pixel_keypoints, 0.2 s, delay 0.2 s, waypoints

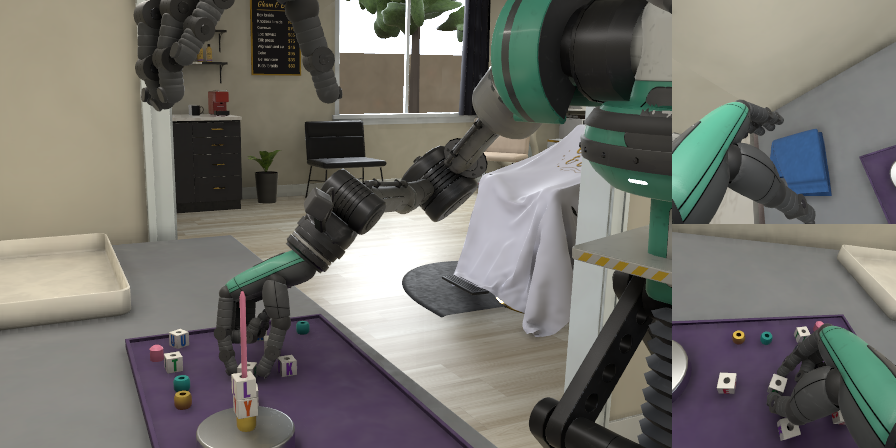R -101 157 767, -8 98 -18, -98 -4 18, 11, tips 15 27 125, 15 63 126, 7 43 74, -10 40 66, -22 39 59. L -55 -88 430, 0 98 20, 84 -11 52, 96, tips 15 12 123, 21 -106 124, 4 -106 125, -13 -107 122, -28 -104 102. Camera 337, 0 -98 -20

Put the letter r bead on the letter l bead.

R421552501420709502401707500t500505500i501492500m500500500r500500500l500500500 L409079498491290499324290499
